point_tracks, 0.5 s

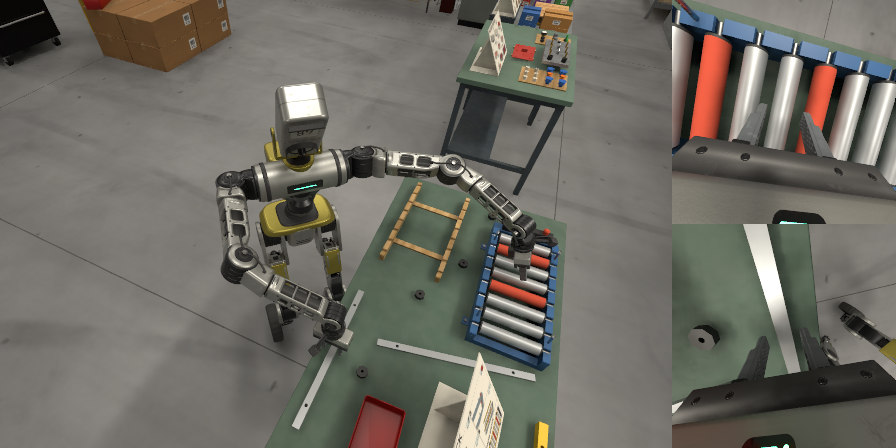R -10 388 1159, -2 67 74, -90 -33 27, 44. L 653 164 1282, 32 75 58, -42 67 -62, 47. Base. Camera 1155, 2 -67 -74
0: (332.3, 329.5, 1.070)
1: (341.0, 351.1, 1.151)
2: (322.6, 342.6, 1.168)
10: (522.3, 245.7, 1.212)
11: (522.2, 277.6, 1.261)
12: (524.2, 263.2, 1.303)
base: (0.000, 0.000, 0.000)

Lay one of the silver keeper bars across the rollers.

0: (332.1, 332.2, 1.085)
1: (340.7, 353.3, 1.166)
2: (322.6, 344.9, 1.183)
10: (522.2, 245.8, 1.212)
11: (522.2, 277.6, 1.261)
12: (524.2, 263.2, 1.302)
